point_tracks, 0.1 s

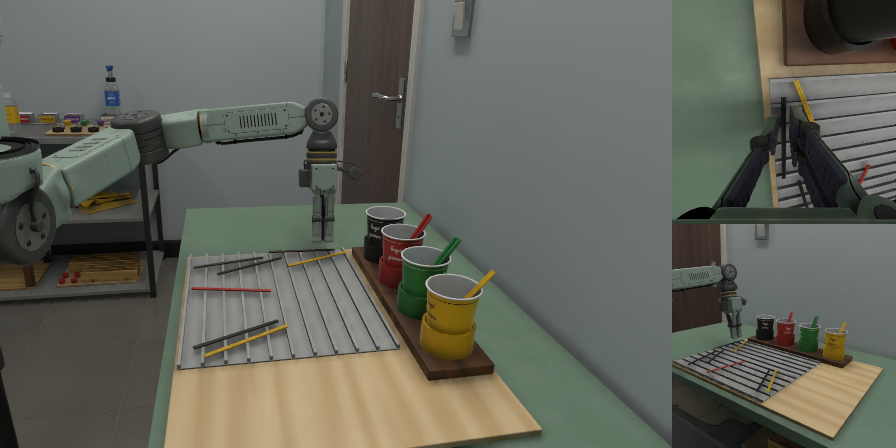R -30 20 1092, 0 99 15, 18 15 -97, 13. Base. Camera 455, 4 -94 -35
0: (320.7, 175.7, 1.074)
1: (319.7, 231.1, 1.108)
2: (322.1, 233.6, 1.076)
base: (0.000, 0.000, 0.000)

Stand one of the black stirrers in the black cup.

0: (320.6, 178.1, 1.075)
1: (319.7, 233.4, 1.109)
2: (322.1, 236.0, 1.077)
